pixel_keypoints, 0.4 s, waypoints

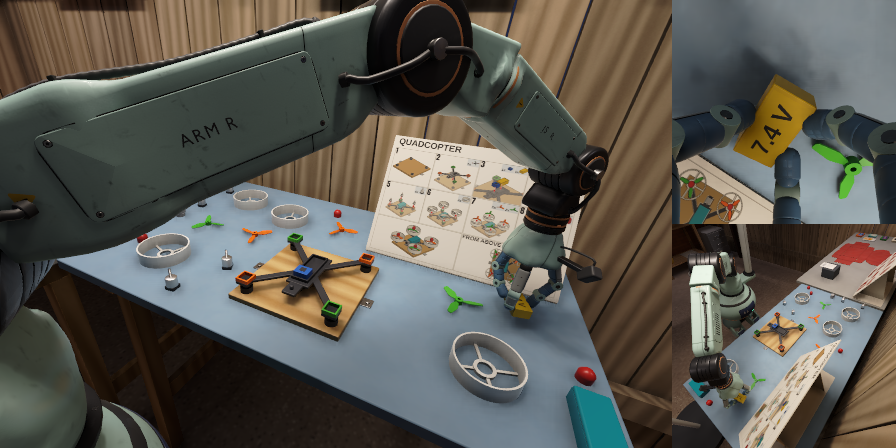R 332 138 579, -5 89 44, -99 -12 11, 30, tips 0 -29 147, 16 13 145, -16 12 145. Base. Camera 406, 7 -89 -45

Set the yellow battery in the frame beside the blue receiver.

R659483497650572498631568495t500510496i497492497m502494498 B500500500
